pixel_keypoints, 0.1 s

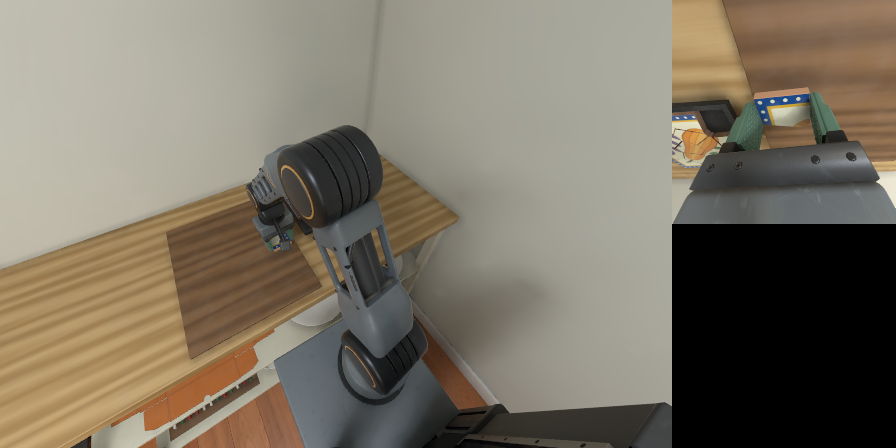R -173 45 723, -1 65 76, -79 46 -40, 59. Base. Camera 646, 0 -64 -76

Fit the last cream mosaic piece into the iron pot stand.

R441471520460507506437516529 B500500500
